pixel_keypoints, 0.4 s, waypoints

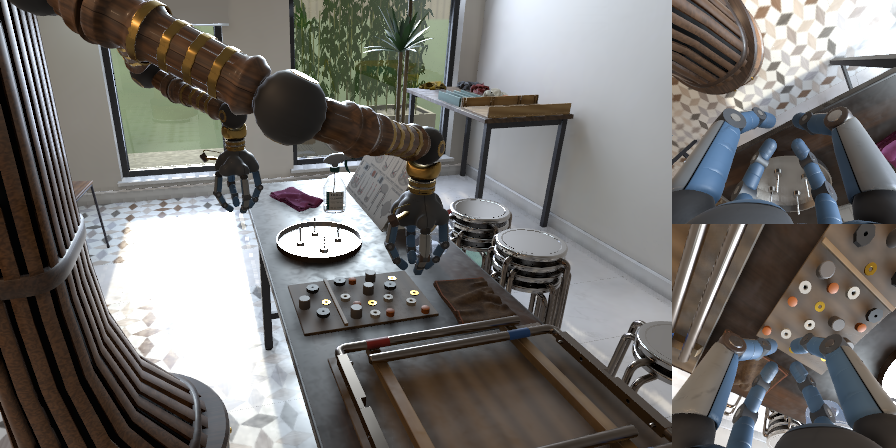R 187 91 1180, -1 92 40, -9 -40 91, 34, tips 0 -27 179, 26 0 179, 0 26 179, -26 0 179. L -301 -60 1562, -1 91 40, -50 -35 79, 40, tips 0 30 179, 30 0 179, 0 -30 179, -30 0 179. Base. Camera 685, 1 -92 -40

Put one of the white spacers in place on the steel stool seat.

R578543541577618538571598541i500500500m500500500r500500500 L401415500400465500407475500t500500500i500500500m500500500r500500500 B500500500
